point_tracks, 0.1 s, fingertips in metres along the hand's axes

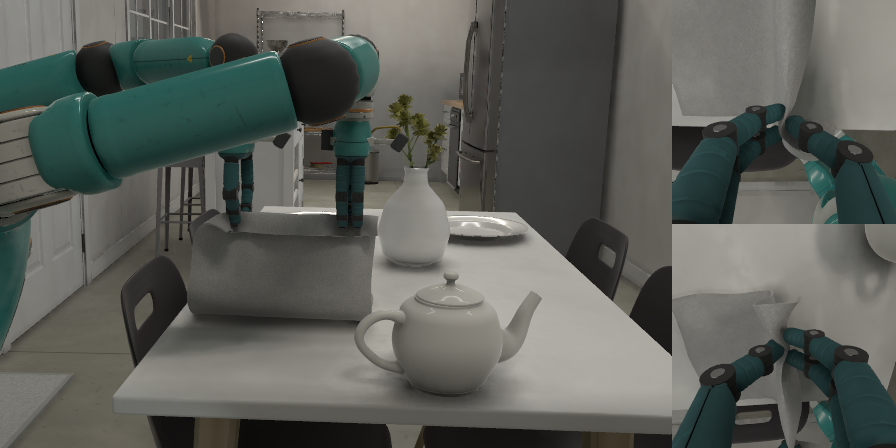R 22 -10 1151, -2 98 18, -7 18 -98, 0, tips 0 -7 146, 12 8 147, -12 8 147. L -153 -15 1163, -1 98 19, -7 19 -98, 0, tips 0 10 146, 12 -6 147, -12 -7 147. Camera 1140, 2 -98 -19
0: (351.4, 137.0, 1.129)
1: (349.9, 215.3, 1.161)
2: (349.2, 217.6, 1.142)
3 thumb: (0.000, -0.007, 0.146)
4 index: (0.012, 0.008, 0.147)
5 middle: (-0.012, 0.008, 0.147)
10: (234.2, 134.6, 1.141)
11: (234.1, 214.5, 1.154)
12: (236.6, 212.2, 1.173)
13 thumb: (0.000, 0.010, 0.146)
14 index: (0.012, -0.006, 0.147)
15 middle: (-0.012, -0.007, 0.147)

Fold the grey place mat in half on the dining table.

0: (350.9, 151.5, 1.174)
1: (350.1, 226.6, 1.206)
2: (349.5, 229.0, 1.186)
3 thumb: (0.000, 0.003, 0.141)
4 index: (0.012, 0.000, 0.144)
5 middle: (-0.012, 0.001, 0.144)
10: (238.6, 148.8, 1.186)
11: (238.4, 225.4, 1.199)
12: (240.8, 223.1, 1.219)
13 thumb: (0.000, 0.001, 0.142)
14 index: (0.012, 0.002, 0.144)
15 middle: (-0.012, 0.001, 0.144)
